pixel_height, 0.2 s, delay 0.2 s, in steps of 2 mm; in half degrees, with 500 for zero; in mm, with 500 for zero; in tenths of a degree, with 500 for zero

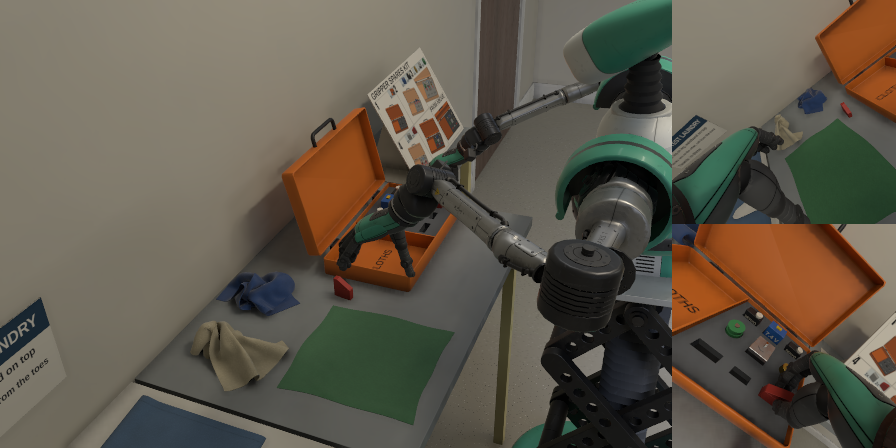R 218 976 1760, -3 100 1, -93 -3 38, 9, tips 15 35 125, 23 60 125, 7 59 126, -10 43 56, -22 42 51. L 30 776 1147, 0 100 0, 90 0 -44, 96, tips 15 12 123, 21 -106 124, 4 -106 125, -13 -107 122, -28 -104 102. Base. Camera 1838, -3 51 86, 100 6 0

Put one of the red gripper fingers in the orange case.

R441196426500500500491t501514496i499494498m499493497r500500500l500500500 B500500500
